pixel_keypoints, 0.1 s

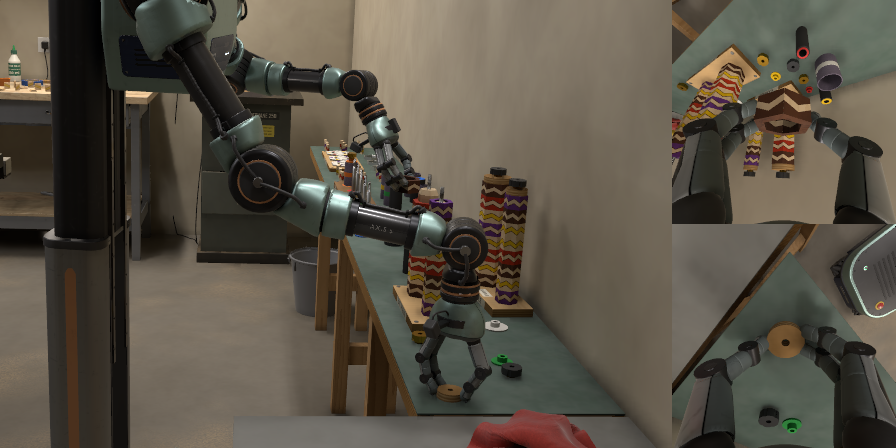R 181 256 1397, -5 97 24, -80 -18 58, 32, tips 0 -25 145, 12 25 146, -12 24 146. L 152 -97 1969, 43 90 -5, 47 -18 87, 49, tips 0 33 145, 12 -34 147, -12 -34 146. Base. Camera 594, 5 -97 -24

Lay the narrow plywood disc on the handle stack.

R620634500624747503604738497t500512497i500489497m500491498 L550340475579412472569416478t500476493i500518496m500521495 B500500500
